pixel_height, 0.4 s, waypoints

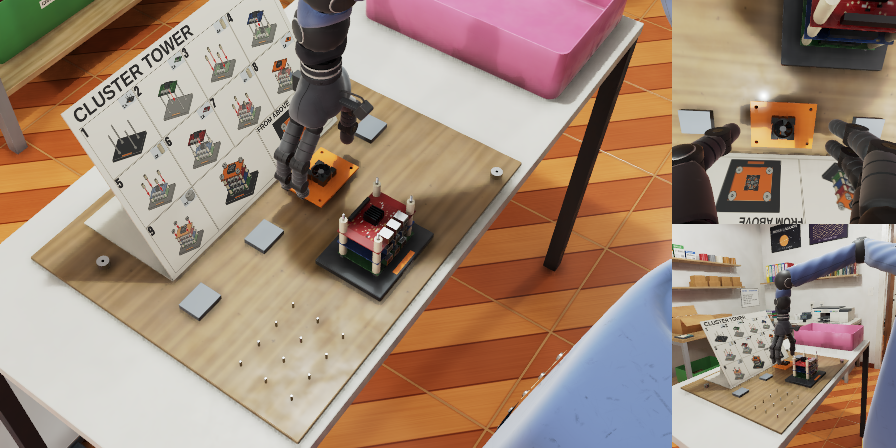R -23 1022 947, -1 100 -2, -59 -2 -80, 116, tips 0 -70 177, 15 68 178, -15 69 179. Camera 1088, 0 78 62, 100 0 0

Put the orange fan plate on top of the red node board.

R320173029500499500501t500500500i500501501m500500500
